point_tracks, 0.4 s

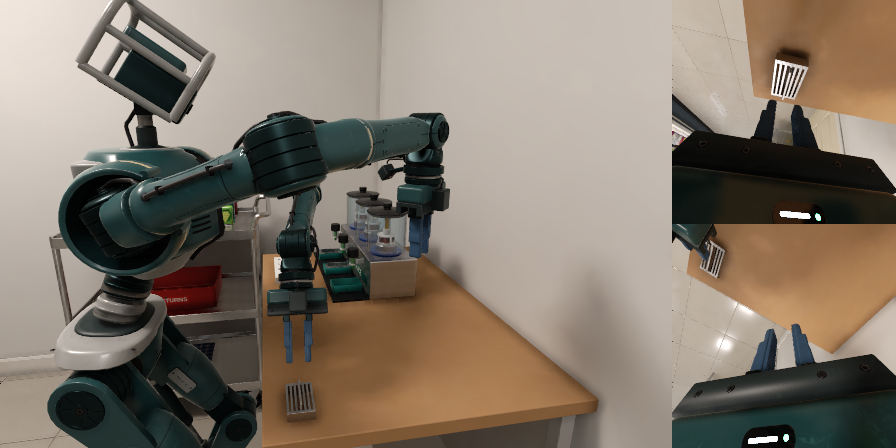R 152 45 709, 0 97 25, 57 -20 80, 22. L -69 242 712, 5 97 -24, 99 -2 14, 22. Base. Camera 504, 0 -97 -25
0: (421.8, 182.3, 0.679)
1: (413.3, 250.4, 0.692)
2: (422.6, 244.5, 0.725)
10: (295.9, 288.8, 0.742)
11: (309.2, 353.8, 0.715)
12: (286.1, 355.3, 0.710)
base: (0.000, 0.000, 0.000)

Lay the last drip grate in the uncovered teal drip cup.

0: (421.7, 182.2, 0.679)
1: (413.3, 250.3, 0.692)
2: (422.5, 244.4, 0.726)
10: (294.5, 303.6, 0.745)
11: (307.8, 368.9, 0.718)
12: (284.8, 370.6, 0.712)
